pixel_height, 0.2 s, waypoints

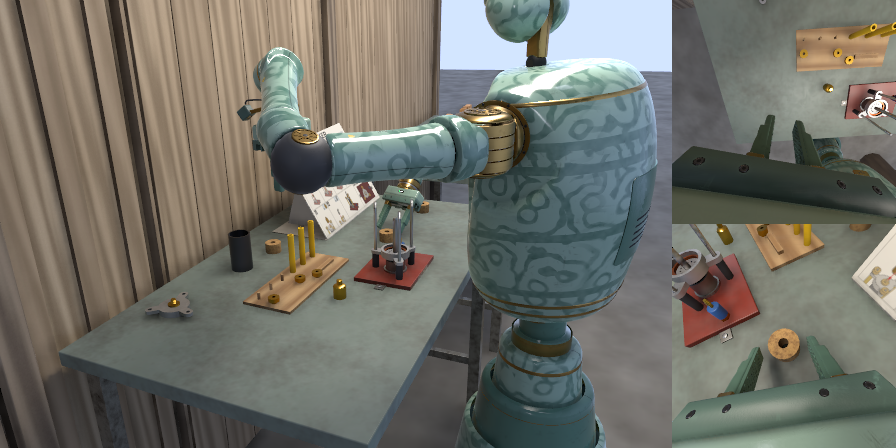R 136 616 1582, -45 70 -55, -77 0 64, 62. L -110 322 1081, 0 100 0, 68 0 73, 26. Base. Camera 654, -1 36 93, 100 4 0

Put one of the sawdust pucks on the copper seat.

R387230028500499501500 L285182333501500500500 B500500500
